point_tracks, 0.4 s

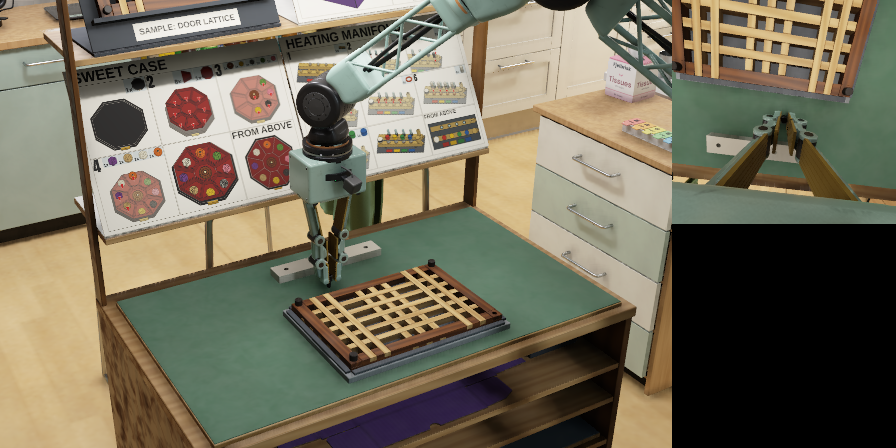R -15 85 1822, 0 89 45, -87 23 -44, 12. Base. Camera 950, 0 -89 -45
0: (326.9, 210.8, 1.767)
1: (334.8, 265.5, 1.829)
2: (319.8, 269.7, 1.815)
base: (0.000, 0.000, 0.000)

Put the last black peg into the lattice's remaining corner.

0: (342.9, 192.3, 1.734)
1: (347.6, 249.4, 1.793)
2: (338.1, 252.0, 1.784)
